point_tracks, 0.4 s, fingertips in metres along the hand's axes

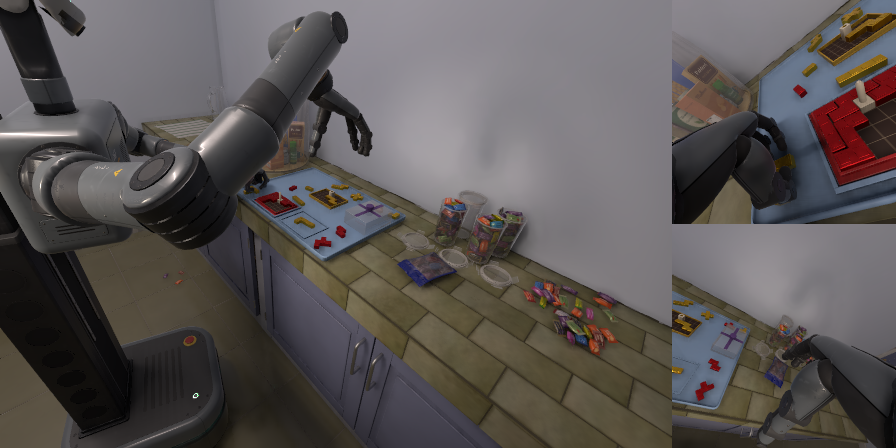R 1 -169 680, -7 84 54, 90 -19 40, 96, tips 17 -11 123, 29 104 124, 6 105 125, -18 105 121. L -324 -138 1230, -9 84 54, -57 40 -72, 11, tips 17 -27 108, 26 -66 109, 6 -44 75, -13 -40 66. Base. Camera 1345, 8 -84 -54
0: (339.7, 90.2, 0.615)
1: (311.5, 150.1, 0.657)
2: (357.9, 145.6, 0.704)
3 thumb: (0.017, -0.011, 0.123)
4 index: (0.029, 0.104, 0.124)
5 middle: (0.006, 0.105, 0.125)
6 ring: (-0.018, 0.105, 0.121)
10: (253.5, 161.0, 1.165)
11: (252.2, 190.3, 1.219)
12: (258.0, 187.8, 1.242)
13 thumb: (0.017, -0.027, 0.108)
14 index: (0.026, -0.066, 0.109)
15 middle: (0.006, -0.044, 0.075)
16 ring: (-0.013, -0.040, 0.066)
base: (0.000, 0.000, 0.000)

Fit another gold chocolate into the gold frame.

0: (339.8, 90.3, 0.615)
1: (311.6, 150.1, 0.657)
2: (357.9, 145.6, 0.704)
5 middle: (0.006, 0.104, 0.125)
10: (253.6, 161.3, 1.166)
11: (252.7, 190.3, 1.221)
12: (257.7, 188.2, 1.240)
13 thumb: (0.017, -0.031, 0.108)
14 index: (0.025, -0.062, 0.109)
15 middle: (0.006, -0.044, 0.074)
16 ring: (-0.013, -0.040, 0.067)
